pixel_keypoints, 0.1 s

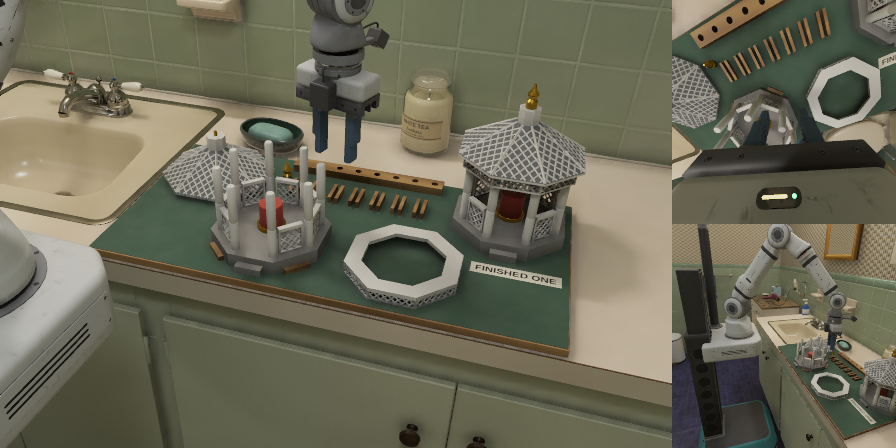R 0 -111 977, -2 83 56, 82 34 -46, 41. Base. Camera 1413, 2 -83 -56

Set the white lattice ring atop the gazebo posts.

R526310500508412505536436495 B500500500
